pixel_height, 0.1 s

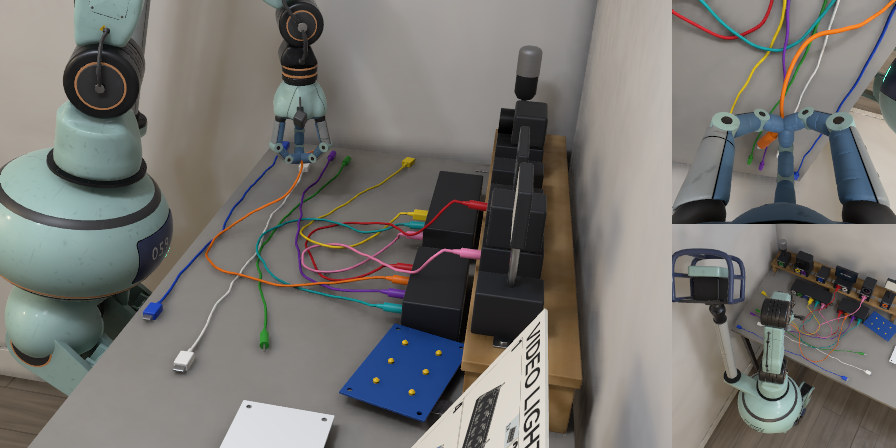R -44 566 1367, 2 100 3, -89 0 46, 0, tips 0 -7 132, 7 3 133, -3 5 132. Base. Camera 652, 1 45 89, 100 -3 0

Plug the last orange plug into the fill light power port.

R308172092500516499537t500527472i468482454m529480454 B500500500
